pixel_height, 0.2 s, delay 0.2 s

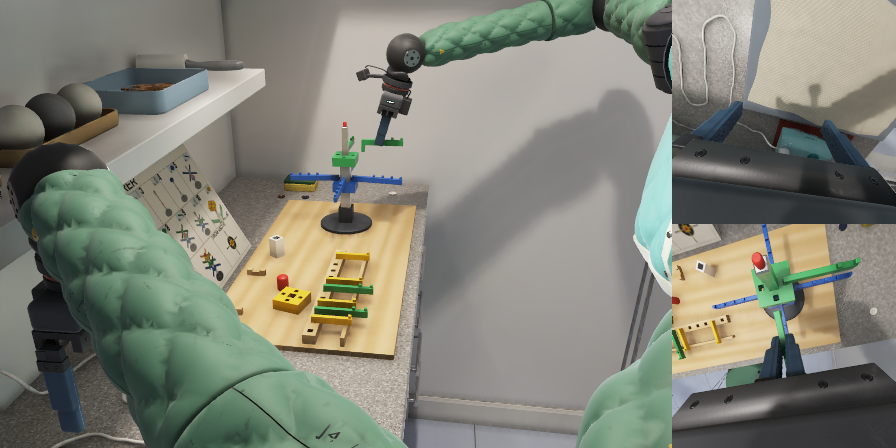R 97 404 1436, -27 96 4, 17 1 98, 7. L -251 398 523, 0 100 0, -14 0 -99, 110. Base. Camera 642, -1 40 92, 100 2 0

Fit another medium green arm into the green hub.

R375139238500500500493 L101379244500500500500 B500500500
